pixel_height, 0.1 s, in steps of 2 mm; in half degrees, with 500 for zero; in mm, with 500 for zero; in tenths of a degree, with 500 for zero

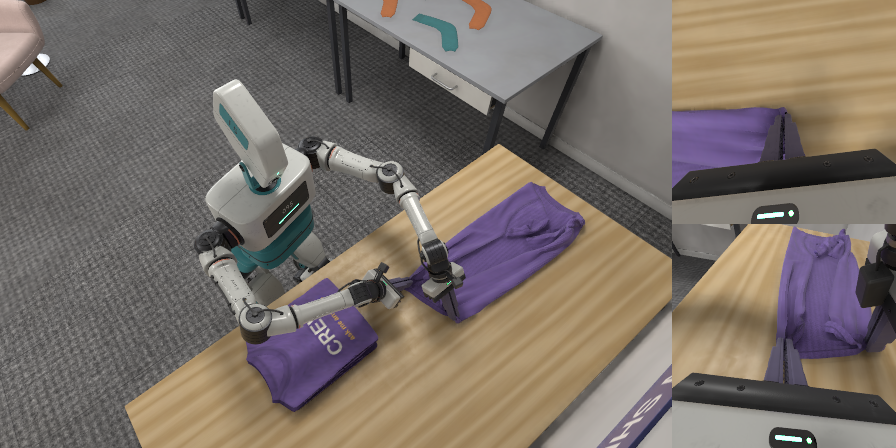R 128 1294 660, 60 65 46, 61 -1 -79, 4. L 262 1294 541, 27 89 -36, -80 0 -61, 5. Base. Camera 2097, -7 82 57, 100 8 0

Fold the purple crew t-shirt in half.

R401282408500500502498 L448314410501499500498 B500500500
